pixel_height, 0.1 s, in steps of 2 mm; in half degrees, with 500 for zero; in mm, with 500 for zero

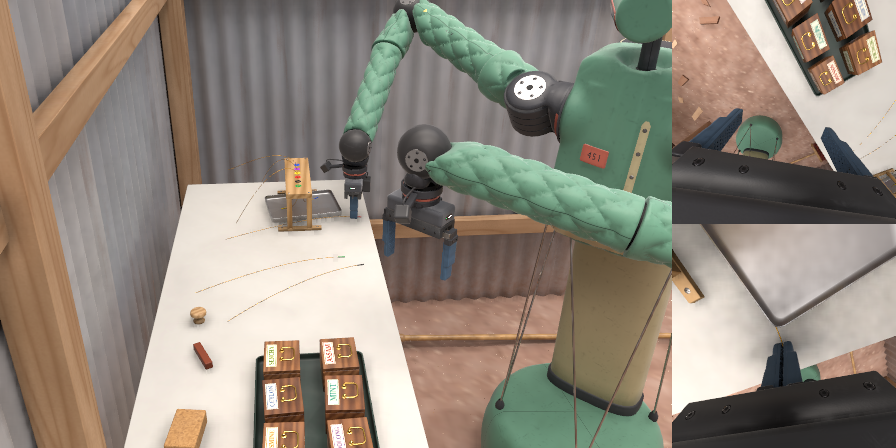R 54 928 1728, 0 100 0, 11 0 99, 2. L 146 648 1033, 0 100 0, -76 0 65, 110. Camera 1740, 0 49 87, 100 0 0

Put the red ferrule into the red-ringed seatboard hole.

R354212409500500500503 L416259546500500500500
